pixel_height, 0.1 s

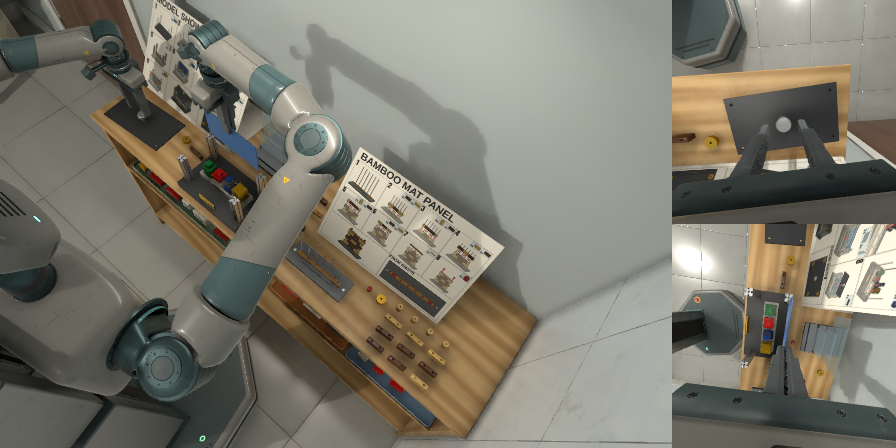R -194 888 703, 1 100 0, 64 0 77, 2. L -517 1083 913, 0 100 -1, -82 0 58, 50. Base. Camera 1141, 8 89 44, 100 -9 0

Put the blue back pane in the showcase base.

R228127248500500500498 L138107058500500500500 B500500500
